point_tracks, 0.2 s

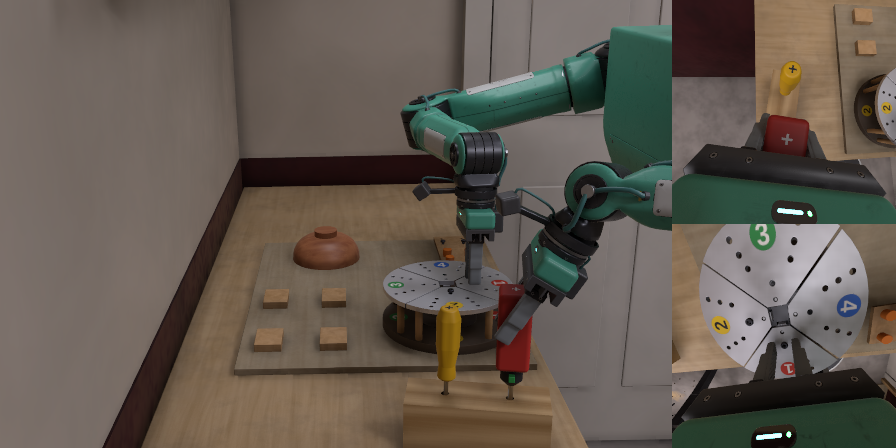R 234 86 1375, 1 97 24, 0 -24 97, 23. L 218 129 1031, -47 80 37, 19 -32 93, 42. Base. Camera 635, -2 -95 -32
0: (474.5, 204.9, 1.346)
1: (474.1, 277.2, 1.354)
2: (470.0, 269.7, 1.396)
10: (558.7, 249.6, 0.986)
11: (505.1, 313.4, 1.060)
12: (505.3, 334.2, 1.002)
base: (0.000, 0.000, 0.000)

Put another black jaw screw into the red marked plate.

0: (474.9, 193.6, 1.342)
1: (474.4, 266.2, 1.350)
2: (470.2, 259.0, 1.391)
10: (558.7, 249.6, 0.986)
11: (505.2, 314.9, 1.055)
12: (505.4, 332.4, 1.007)
